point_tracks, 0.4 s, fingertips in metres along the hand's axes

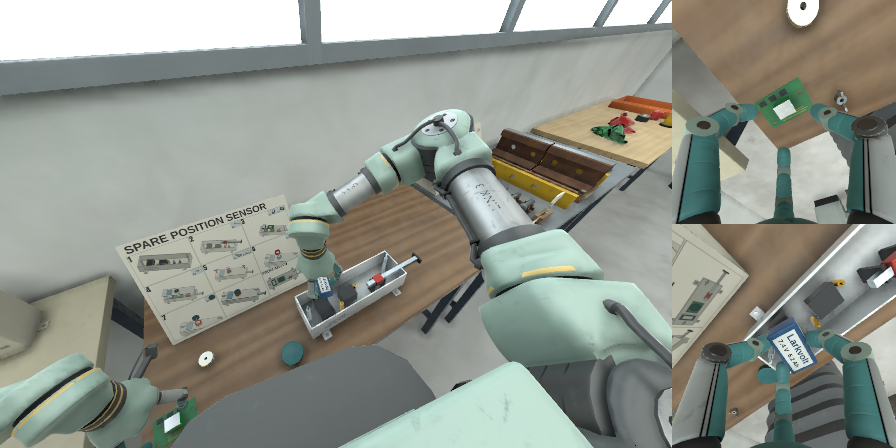R -46 165 615, 3 71 71, 73 46 -50, 38, tips 0 -24 146, 30 18 147, -20 10 144. L -359 392 453, 0 72 69, 87 -35 36, 68, tips 0 42 147, 36 -21 146, -36 -21 146. Base. Head -20 43. Camera 671, 0 -72 -69
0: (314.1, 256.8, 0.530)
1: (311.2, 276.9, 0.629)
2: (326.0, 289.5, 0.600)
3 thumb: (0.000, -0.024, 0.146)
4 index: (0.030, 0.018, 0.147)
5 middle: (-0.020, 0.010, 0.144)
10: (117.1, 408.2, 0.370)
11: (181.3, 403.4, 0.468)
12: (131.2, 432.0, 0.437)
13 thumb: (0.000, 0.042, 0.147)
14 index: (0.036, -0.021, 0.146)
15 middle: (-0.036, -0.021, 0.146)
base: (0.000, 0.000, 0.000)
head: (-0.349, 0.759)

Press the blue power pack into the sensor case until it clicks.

0: (315.2, 277.1, 0.549)
1: (312.7, 296.5, 0.642)
2: (325.8, 303.5, 0.626)
3 thumb: (0.000, -0.017, 0.143)
4 index: (0.015, 0.006, 0.141)
5 middle: (-0.012, 0.011, 0.142)
10: (117.2, 408.0, 0.370)
11: (181.4, 403.2, 0.468)
12: (131.1, 431.9, 0.437)
14 index: (0.037, -0.021, 0.146)
